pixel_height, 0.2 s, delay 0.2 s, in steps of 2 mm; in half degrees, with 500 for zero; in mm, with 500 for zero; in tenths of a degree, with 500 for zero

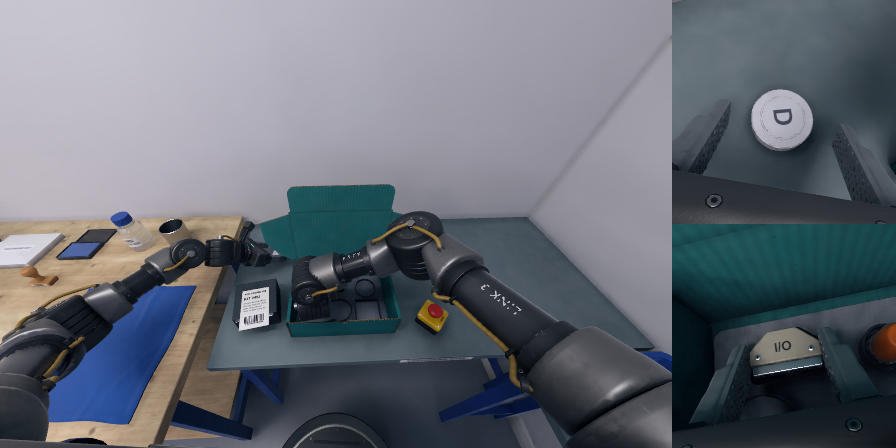R -58 645 396, -4 72 69, 100 -1 6, 53. L -225 627 516, 47 67 57, 77 0 -64, 81. Base. Camera 1525, 0 69 72, 100 0 0

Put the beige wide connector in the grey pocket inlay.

R317283440500500500489 L278252437500500500500
